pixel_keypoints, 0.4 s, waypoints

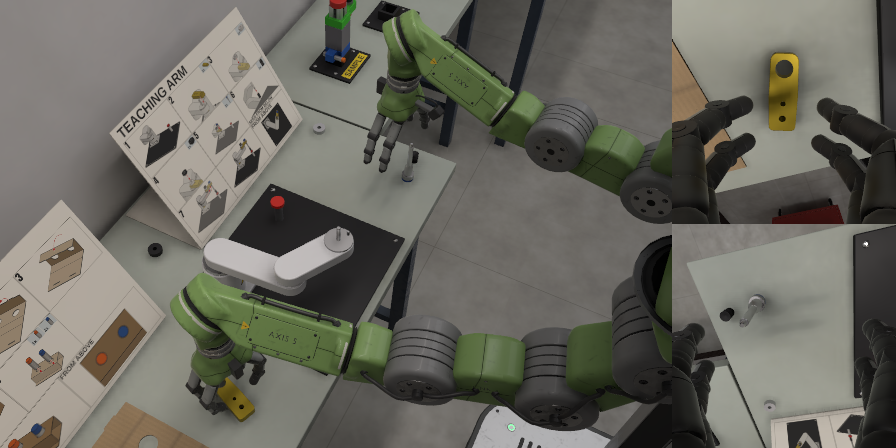R 122 -168 1395, 0 61 80, -61 63 -48, 126, tips 18 -74 147, 18 74 147, -18 74 147, -18 -74 147. L -176 268 1160, 2 61 79, 73 -55 41, 52, tips 18 35 147, 18 -34 147, -18 -34 147, -18 34 147. Base. Camera 1155, 0 -61 -80

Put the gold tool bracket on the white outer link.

R564307500580344500538406500i500500500m500500500r500500500 L388708543413733540378775539t500500500i500499500m500499500r500501500 B500500500
